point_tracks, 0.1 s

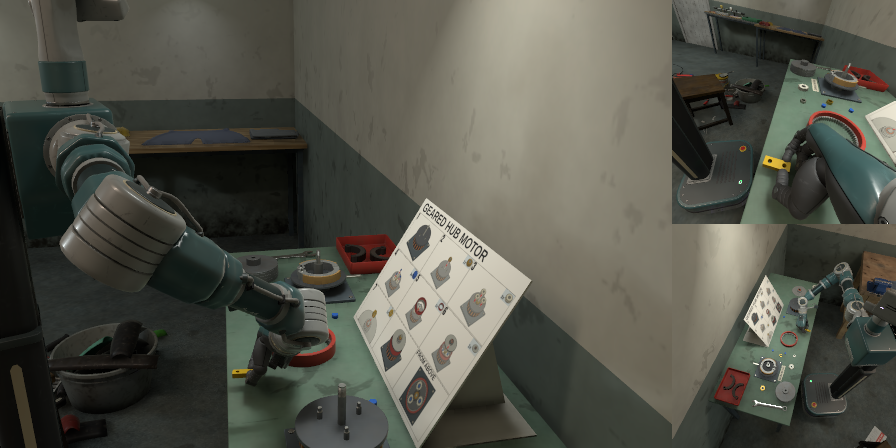R -149 265 980, -44 85 28, -2 -32 95, 3, tips 18 34 106, 19 59 108, 6 44 64, -10 41 57, -21 40 52. Base. Camera 585, 1 -95 -32
0: (277.6, 320.1, 0.947)
1: (248.2, 379.7, 0.970)
2: (249.9, 372.3, 0.991)
3: (0.018, 0.034, 0.106)
4: (0.019, 0.059, 0.108)
5: (0.006, 0.044, 0.064)
6: (-0.010, 0.041, 0.057)
7: (-0.021, 0.040, 0.052)
base: (0.000, 0.000, 0.000)

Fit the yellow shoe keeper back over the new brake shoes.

0: (278.7, 299.9, 0.964)
1: (252.5, 358.0, 0.993)
2: (255.1, 352.0, 1.012)
3: (0.018, 0.036, 0.105)
4: (0.019, 0.056, 0.107)
5: (0.006, 0.045, 0.065)
6: (-0.010, 0.042, 0.058)
7: (-0.021, 0.041, 0.053)
